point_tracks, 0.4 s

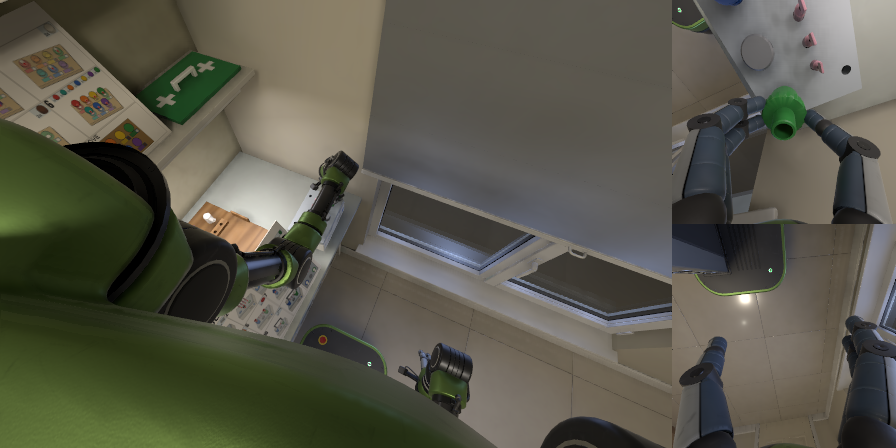R 250 475 791, 5 38 92, 42 -85 33, 126, tips 0 -75 146, 12 74 147, -12 74 147. L -20 -116 1010, 0 48 88, -60 -70 39, 41, tips 0 30 145, 12 -28 146, -12 -28 146. Base. Head 25 62. Camera 991, 0 -47 -88
0: (427.9, 386.0, 0.680)
1: (409.0, 403.8, 0.767)
2: (423.9, 353.8, 0.815)
3: (0.000, -0.075, 0.146)
4: (0.012, 0.074, 0.147)
5: (-0.012, 0.074, 0.147)
10: (329.0, 173.5, 0.905)
11: (325.2, 188.4, 1.022)
12: (334.5, 198.6, 0.998)
13: (0.000, 0.030, 0.145)
14: (0.012, -0.028, 0.146)
15: (-0.012, -0.028, 0.146)
base: (0.000, 0.000, 0.000)
head: (0.436, 1.082)

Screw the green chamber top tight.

0: (428.0, 386.2, 0.680)
1: (409.0, 403.8, 0.767)
2: (424.0, 353.9, 0.815)
10: (328.7, 173.8, 0.903)
11: (330.4, 188.4, 1.020)
12: (328.8, 198.3, 0.998)
13: (0.000, 0.029, 0.145)
14: (0.012, -0.027, 0.146)
15: (-0.012, -0.026, 0.146)
head: (0.437, 1.082)
